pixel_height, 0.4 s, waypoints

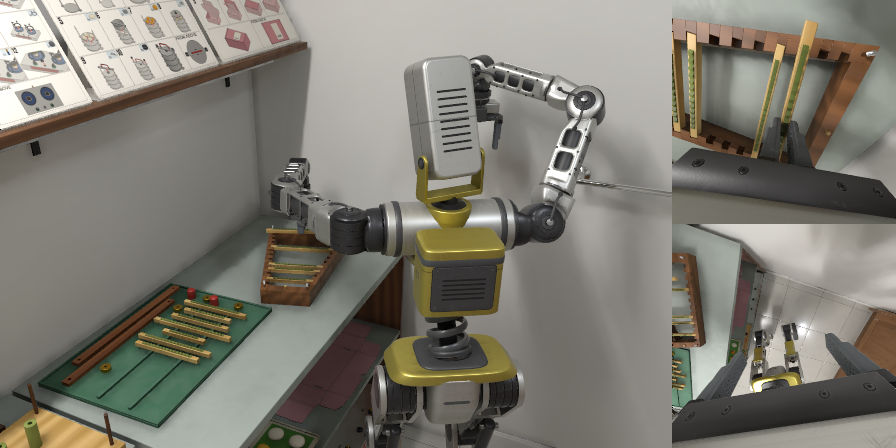R 370 526 1634, 0 100 0, 100 0 7, 110. L -121 862 1818, 1 100 0, 9 0 100, 11. Base. Camera 960, 0 42 91, 100 1 0

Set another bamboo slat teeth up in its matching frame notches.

R472144434500500500500 L305233068500506500489 B501500500
